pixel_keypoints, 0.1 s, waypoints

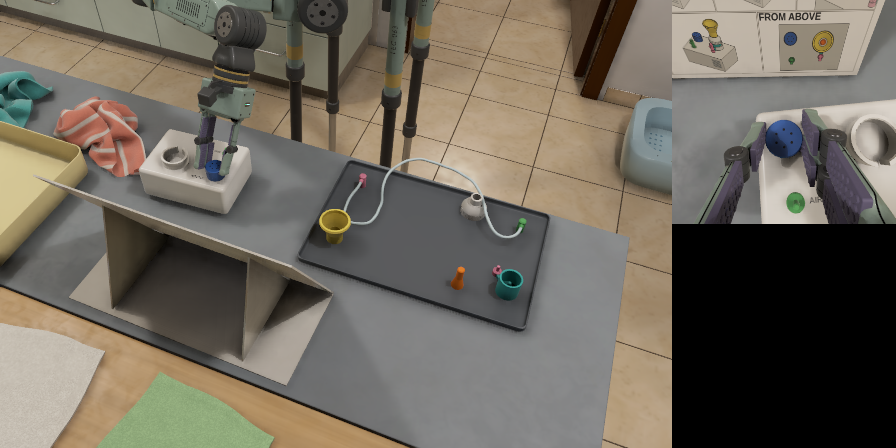R -226 -116 1191, -24 92 30, -91 -32 26, 33. Camera 938, 2 -65 -76

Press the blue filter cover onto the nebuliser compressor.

R391311498383407502373403495
